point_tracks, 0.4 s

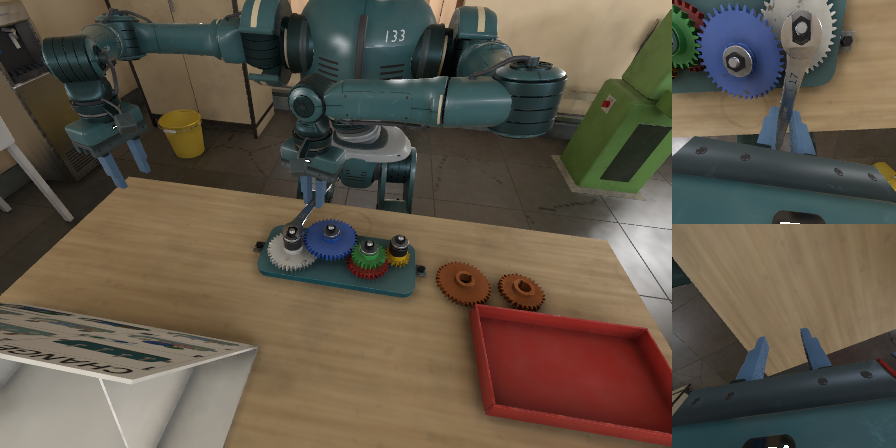R -398 -98 635, -3 72 70, -40 63 -66, 46. L -45 -51 662, -3 71 70, -90 -33 29, 17. Base. Camera 502, 3 -72 -69
0: (101.8, 114.4, 0.552)
1: (144.3, 164.0, 0.657)
2: (116.7, 182.0, 0.614)
10: (311.9, 146.2, 0.578)
11: (305.0, 195.3, 0.668)
12: (321.0, 200.8, 0.657)
base: (0.000, 0.000, 0.000)

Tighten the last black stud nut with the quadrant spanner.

0: (101.9, 114.2, 0.551)
1: (144.4, 163.9, 0.657)
2: (116.8, 181.8, 0.613)
10: (319.5, 149.3, 0.572)
11: (316.1, 199.4, 0.659)
12: (324.0, 203.3, 0.651)
